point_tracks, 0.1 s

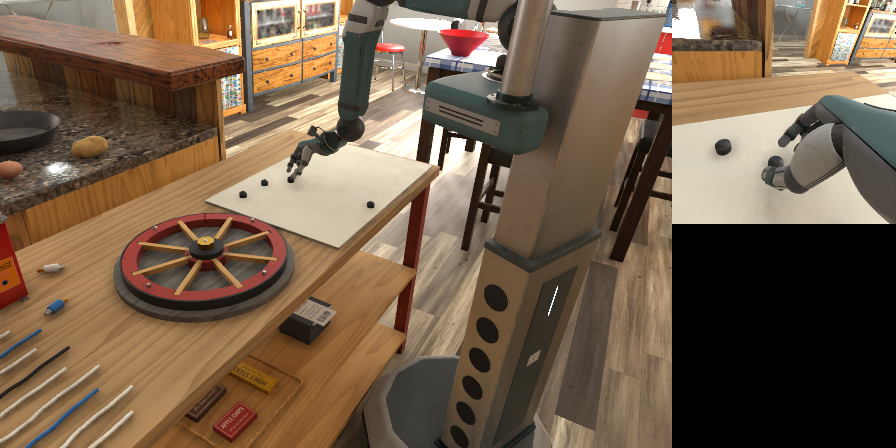R -129 -153 1435, -57 79 23, -34 -48 81, 19, tips 15 23 124, 15 70 125, 7 44 74. Base. Camera 617, 5 -87 -49
0: (314.0, 136.7, 1.407)
1: (293.0, 173.3, 1.419)
2: (289.4, 168.1, 1.450)
3: (0.015, 0.023, 0.124)
4: (0.015, 0.070, 0.125)
5: (0.007, 0.044, 0.074)
base: (0.000, 0.000, 0.000)

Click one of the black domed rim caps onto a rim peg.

0: (313.9, 140.4, 1.413)
1: (292.9, 176.9, 1.424)
2: (289.4, 171.6, 1.456)
